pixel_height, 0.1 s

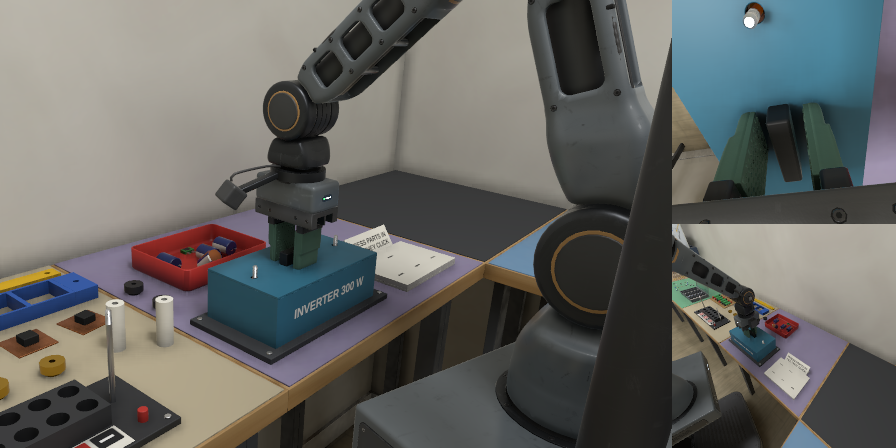R -35 291 741, 0 100 1, -80 0 60, 30. Base. Camera 378, 2 32 95, 100 -7 0

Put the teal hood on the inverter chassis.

R293249092500499500500 B500500500
